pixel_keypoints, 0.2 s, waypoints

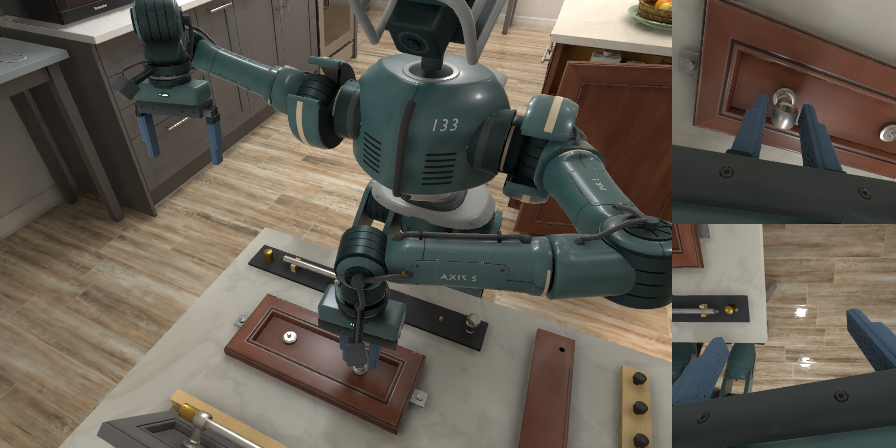R -260 -122 750, 0 84 54, -97 -14 20, 110. L 37 198 657, 2 76 65, -94 -21 28, 29. Base. Camera 627, -2 -76 -65

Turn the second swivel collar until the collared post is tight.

R335287500 L525619500507699486539691515 B500500500
